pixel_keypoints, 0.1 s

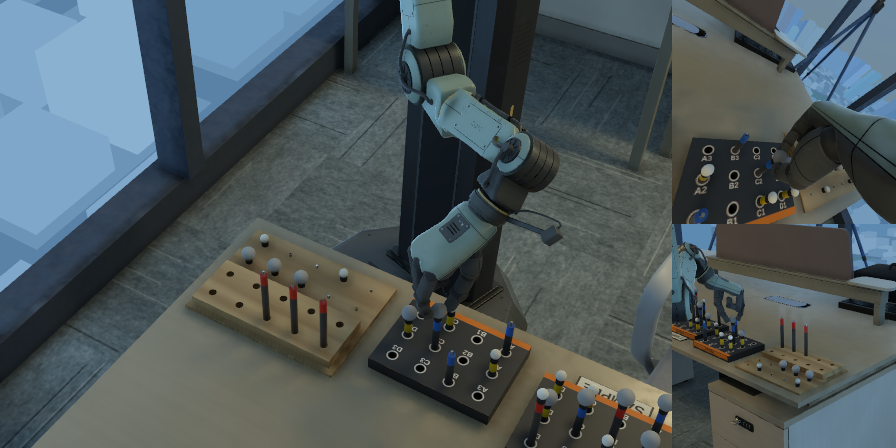R 158 125 1450, -6 75 66, -90 24 -36, 10, tips 20 36 148, 21 76 150, 9 54 75, -14 51 67. Camera 1204, 0 -73 -68

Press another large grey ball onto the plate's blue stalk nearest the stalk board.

R612534500611615500592624499t500499500i500500500m500499501r500499501
